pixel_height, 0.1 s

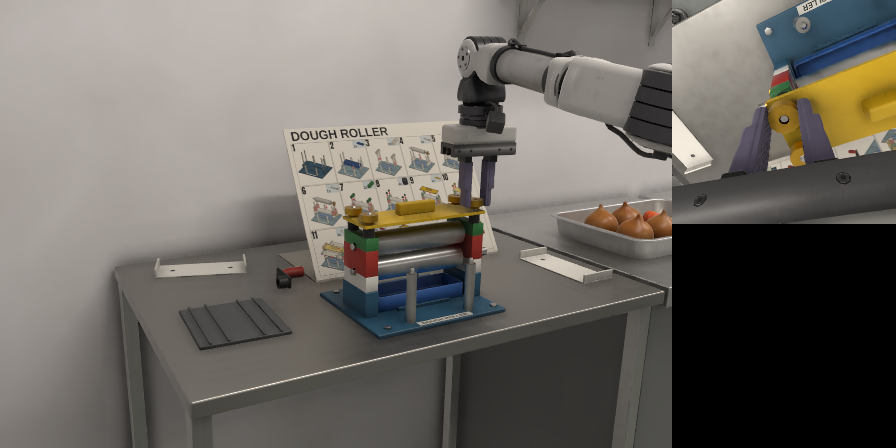R 229 224 1035, 0 100 0, -96 0 -29, 25. Base. Camera 400, 0 25 97, 100 0 0

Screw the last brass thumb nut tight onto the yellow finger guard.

R474197175500562500475 B500500500
